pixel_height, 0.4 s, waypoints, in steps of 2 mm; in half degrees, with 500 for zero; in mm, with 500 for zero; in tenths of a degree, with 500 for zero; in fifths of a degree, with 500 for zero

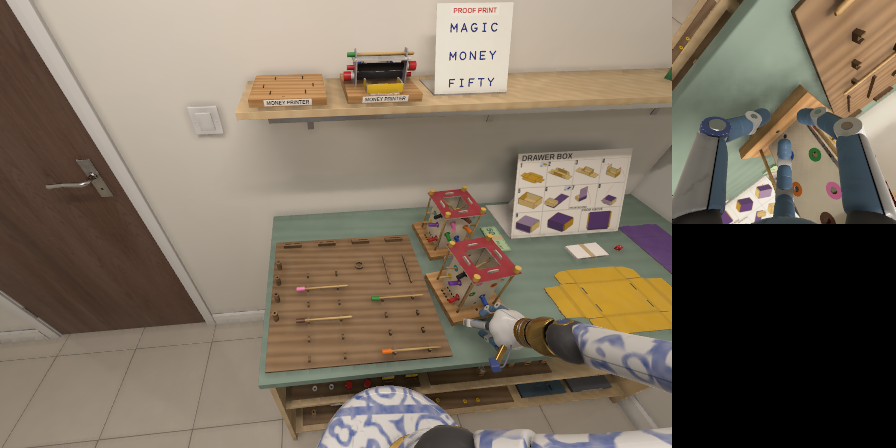R 375 708 373, -18 81 56, -38 -58 72, 38, tips 0 -26 147, 22 13 146, -25 15 147. Base. Head -2 43. Camera 1563, 0 68 73, 100 0 0

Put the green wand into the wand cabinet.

R448324430452521528498t500500500i500500500m502499500 B500500500 E500500
